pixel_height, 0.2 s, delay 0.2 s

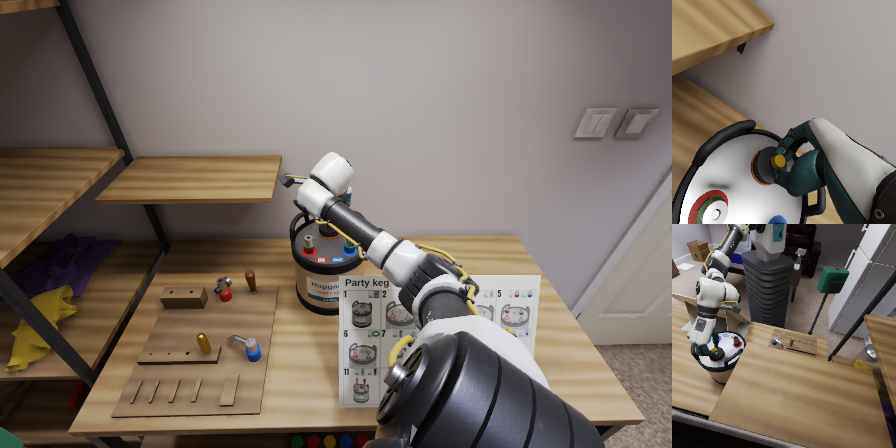R -14 535 700, 1 100 -1, 5 1 100, 16, tips 15 32 124, 24 63 125, 7 63 125, -9 42 56, -22 42 51. Base. Head -56 38. Camera 772, 0 62 79, 100 0 0

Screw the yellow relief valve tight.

R329218238499415501499t500500500i500499500m500500500r500500500l500500500 B500500500
